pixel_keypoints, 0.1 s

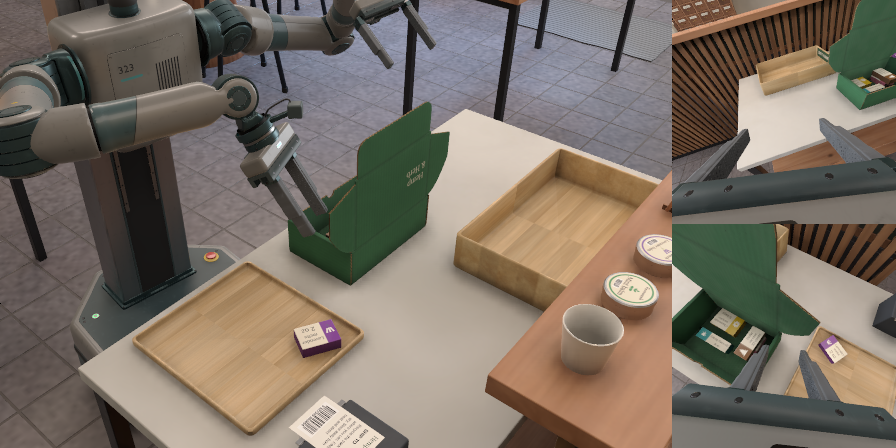R -42 -10 1292, 49 78 39, -32 58 -75, 56. L 177 -410 1722, 55 82 -15, -78 44 -45, 128. Base. Camera 927, -1 -80 -61

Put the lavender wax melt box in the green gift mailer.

R430451464472505477466548470 L545185500549259500594228500 B500500500
